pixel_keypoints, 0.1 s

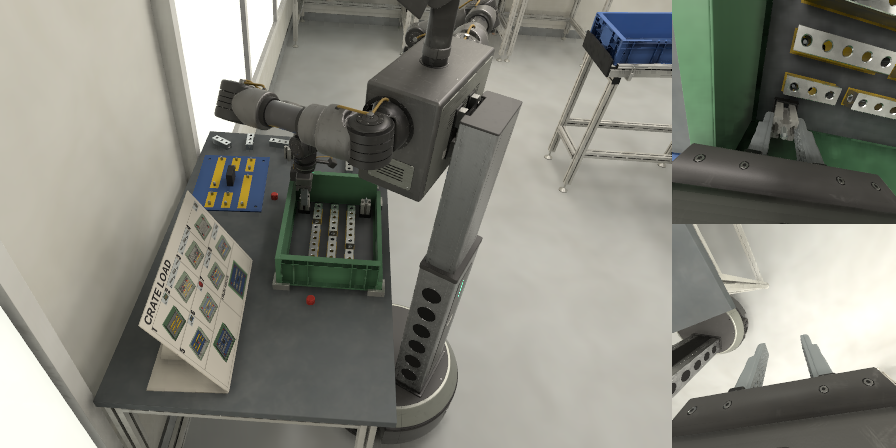R 269 -460 1946, -5 72 69, 17 -67 72, 46. L -101 -85 1593, -5 73 69, -5 68 -73, 29. Base. Camera 1096, 5 -73 -68

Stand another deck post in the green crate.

R571284500 L468417503467465510469458497 B500500500
